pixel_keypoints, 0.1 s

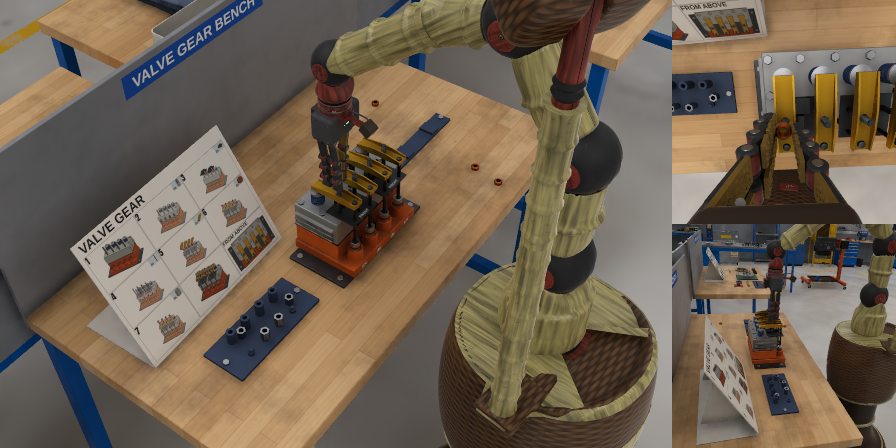R 3 -96 1762, 2 69 72, 60 -59 54, 17. Base. Camera 1451, -2 -69 -72

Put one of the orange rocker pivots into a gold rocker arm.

R499361501496435502505422500 B500500500
